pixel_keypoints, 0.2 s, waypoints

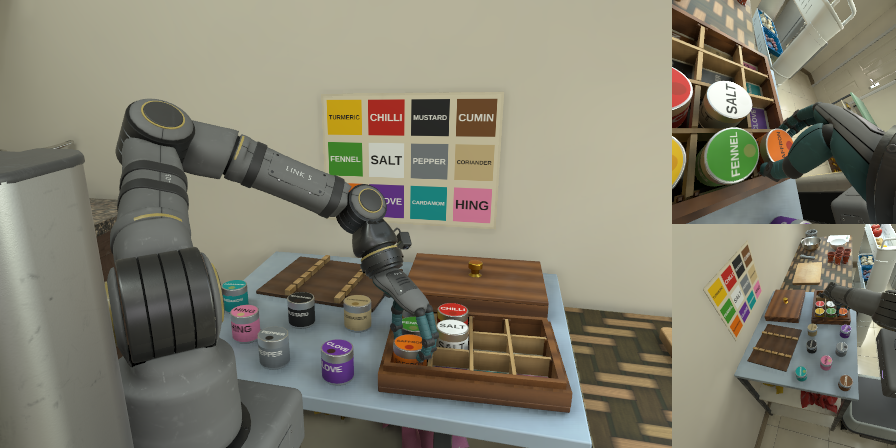R 114 179 798, 5 95 30, 53 23 -82, 50, tips 13 7 104, 18 69 106, 3 69 105. Base. Camera 478, -3 -95 -30

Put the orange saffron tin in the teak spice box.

R573546491556642501593677482t500491500i500511500m500510500 B500500500
